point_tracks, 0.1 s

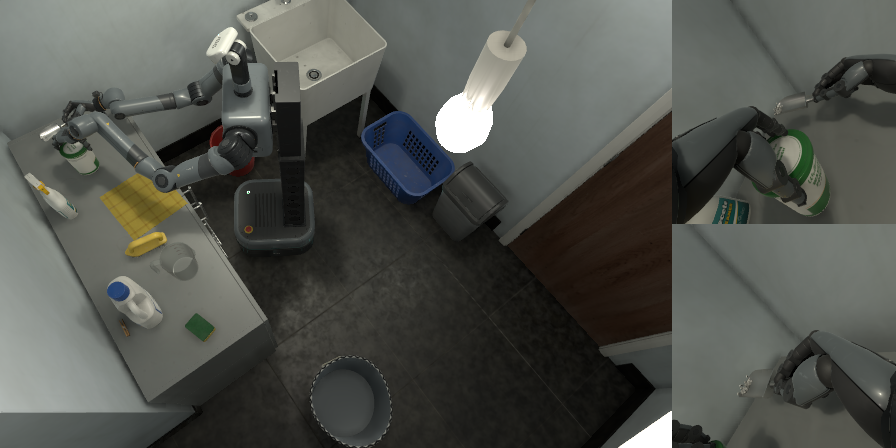R -1134 -433 1847, -53 83 -18, -84 -49 22, 0, tips 17 37 123, 23 46 120, 6 57 124, -14 42 56. L -1049 -321 1775, -15 36 92, 97 23 6, 88, tips 15 3 125, 28 -95 127, 6 -110 124, -18 -107 121. Base. Camera 1711, 7 -39 -92
0: (83.7, 98.0, 1.869)
1: (67.3, 121.2, 1.845)
2: (64.0, 119.1, 1.850)
3: (0.017, 0.037, 0.123)
4: (0.023, 0.046, 0.120)
5: (0.006, 0.057, 0.124)
6: (-0.014, 0.042, 0.056)
10: (63.1, 126.8, 1.664)
11: (89.2, 146.7, 1.778)
12: (62.1, 140.3, 1.771)
13: (0.015, 0.003, 0.125)
14: (0.028, -0.095, 0.127)
15: (0.006, -0.110, 0.124)
16: (-0.018, -0.107, 0.121)
base: (0.000, 0.000, 0.000)

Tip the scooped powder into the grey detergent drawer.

0: (83.7, 98.1, 1.869)
1: (67.3, 121.3, 1.846)
2: (64.0, 119.2, 1.850)
3: (0.024, 0.078, 0.099)
4: (0.023, 0.034, 0.113)
5: (0.006, 0.028, 0.103)
6: (-0.013, 0.042, 0.056)
10: (63.5, 127.3, 1.667)
11: (87.8, 146.8, 1.780)
12: (64.6, 141.3, 1.775)
13: (0.017, -0.031, 0.126)
14: (0.027, -0.079, 0.128)
15: (0.006, -0.089, 0.125)
16: (-0.018, -0.102, 0.123)
